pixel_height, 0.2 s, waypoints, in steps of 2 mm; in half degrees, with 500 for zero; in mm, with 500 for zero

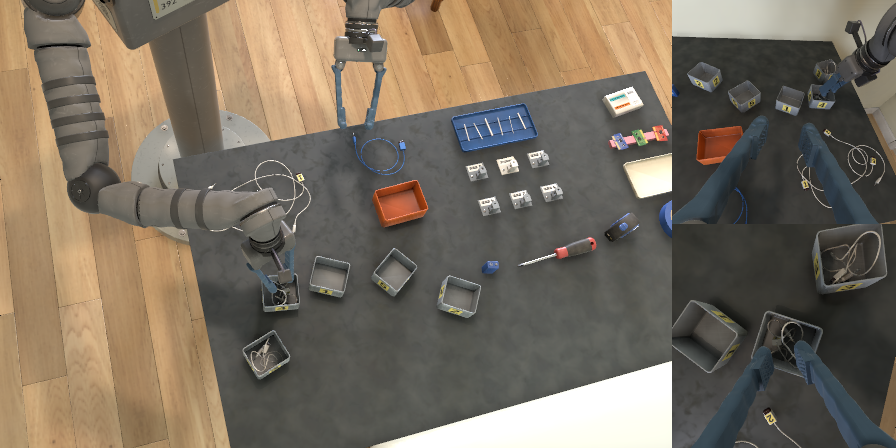R 14 1336 363, 17 95 -24, -83 0 -56, 25. L 156 1129 640, 1 62 -79, -100 0 -1, 36. Camera 2226, 10 93 35, 99 -10 0

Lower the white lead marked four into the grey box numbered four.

R277277450501500500502 L355120549
